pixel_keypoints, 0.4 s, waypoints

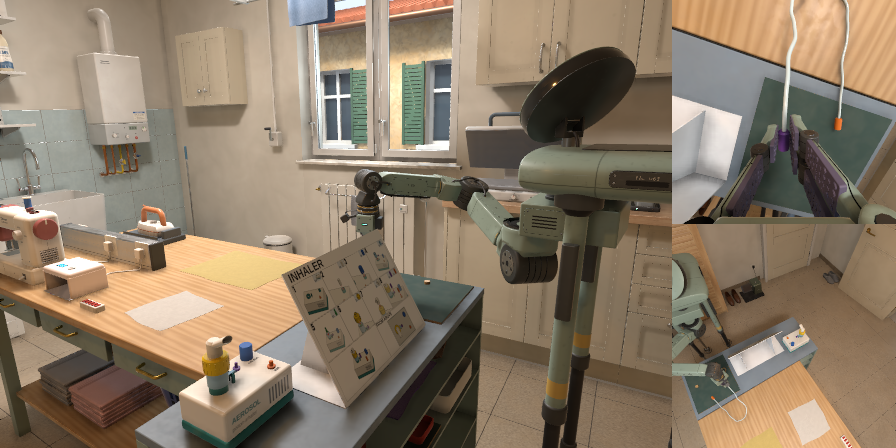R 97 108 1402, 0 97 26, 26 -25 93, 14. Base. Camera 1382, -3 -97 -24

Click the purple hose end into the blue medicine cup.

R517459419501513436504510428 B500500500
